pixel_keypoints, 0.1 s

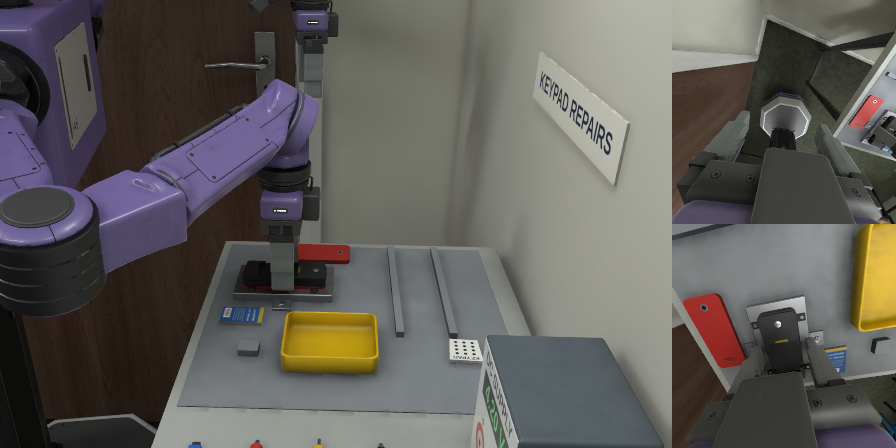R -69 60 894, -2 90 44, -2 44 -90, 60. L -45 -243 1133, -2 90 44, 14 44 -89, 94. Camera 481, 2 -90 -44

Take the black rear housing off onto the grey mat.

R447443500450549488447580512 L473179500
